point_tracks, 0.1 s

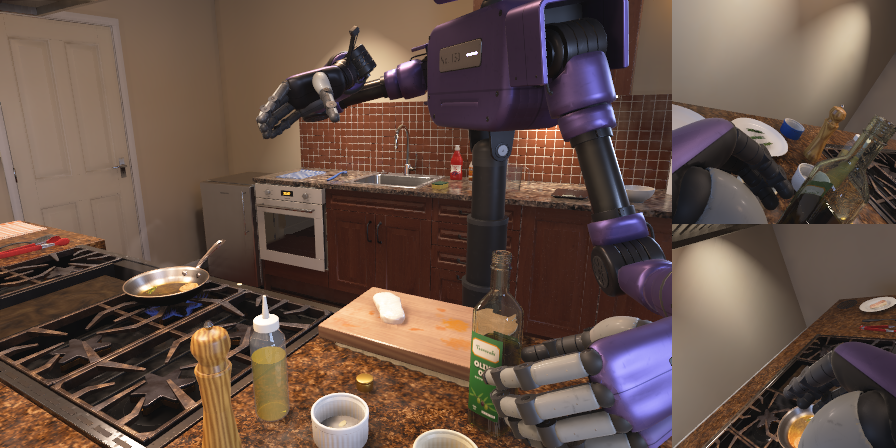R -103 -290 1269, -8 77 -64, -99 3 15, 168, tips 26 -19 216, 37 182 218, 7 183 219, -22 184 213, -49 181 180. L 271 214 687, -59 31 75, 73 -19 65, 80, tips 27 -29 218, 37 -134 220, 7 -135 219, -22 -136 213, -48 -140 191. Camera 504, -3 -97 -25
0: (302.7, 91.2, 1.345)
1: (331.3, 114.8, 1.254)
2: (264.2, 119.1, 1.283)
3: (0.026, -0.019, 0.216)
4: (0.037, 0.182, 0.218)
5: (0.007, 0.183, 0.219)
6: (-0.022, 0.184, 0.213)
7: (-0.049, 0.181, 0.180)
10: (600.9, 360.7, 0.597)
11: (533.6, 355.1, 0.720)
12: (501.7, 381.7, 0.654)
13: (0.027, -0.029, 0.218)
14: (0.037, -0.134, 0.220)
15: (0.007, -0.135, 0.219)
16: (-0.022, -0.136, 0.213)
17: (-0.048, -0.140, 0.191)

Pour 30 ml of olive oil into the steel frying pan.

0: (302.8, 91.2, 1.345)
1: (331.4, 114.7, 1.254)
2: (264.3, 119.0, 1.283)
3: (0.026, -0.018, 0.216)
10: (583.9, 358.9, 0.613)
11: (519.9, 354.3, 0.734)
12: (489.5, 378.6, 0.672)
13: (0.027, -0.031, 0.218)
14: (0.037, -0.130, 0.220)
15: (0.007, -0.130, 0.219)
16: (-0.022, -0.131, 0.213)
17: (-0.048, -0.136, 0.191)
